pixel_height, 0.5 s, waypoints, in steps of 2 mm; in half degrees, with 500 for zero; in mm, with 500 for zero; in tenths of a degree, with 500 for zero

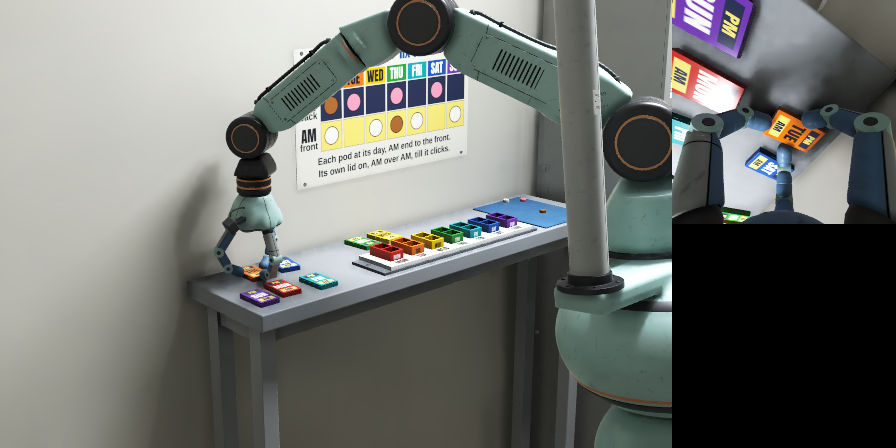R -149 561 1635, -1 100 1, -62 -1 79, 38, tips 0 -23 133, 25 15 133, -25 15 133. Base. Camera 1416, 0 28 96, 100 2 0

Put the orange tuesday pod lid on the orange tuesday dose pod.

R256270431500500500485t500499499i495497498m505497498 B500500500
